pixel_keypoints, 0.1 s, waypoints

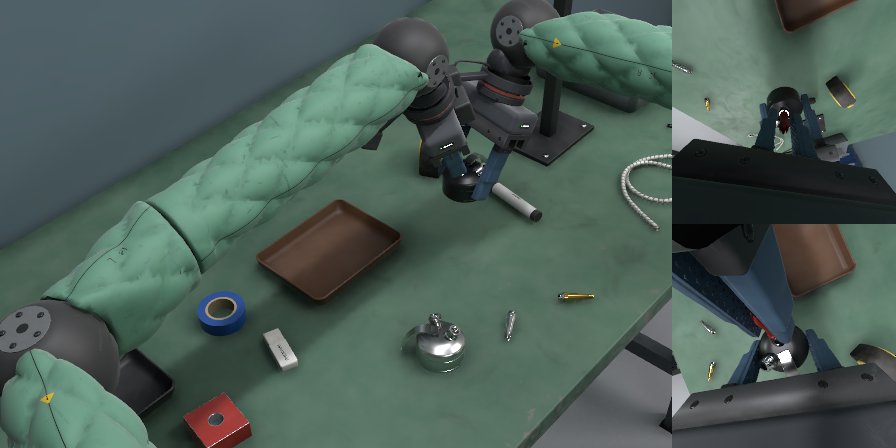R 172 -61 1217, -31 85 42, -56 -52 64, 59. L 152 -84 1173, 34 48 81, -23 -79 57, 20. Camera 863, -6 -75 -66

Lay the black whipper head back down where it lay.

R661309500644451502608411498 L592321499617382497613421502
